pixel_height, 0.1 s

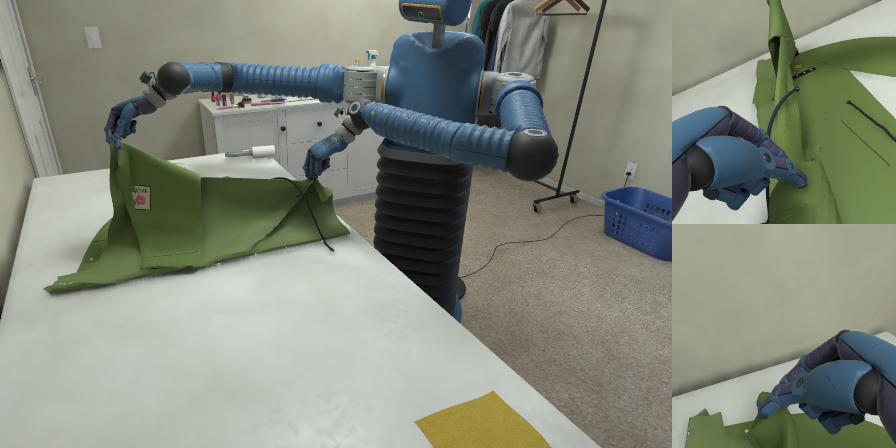R -576 371 1189, -20 77 -61, -95 0 31, 0, tips 18 37 144, 15 53 140, 7 38 66, -10 36 58. L -55 508 1332, -20 93 29, 82 -1 58, 0, tips 18 -45 144, 14 -59 142, 6 -37 67, -9 -36 58. Camera 682, 0 45 89, 100 -1 0

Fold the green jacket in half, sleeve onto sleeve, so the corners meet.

R118152277501500500500t502544487i507461478m500499499r500500500 L314178155497500498500t502462487i508546476m500500499r500500500
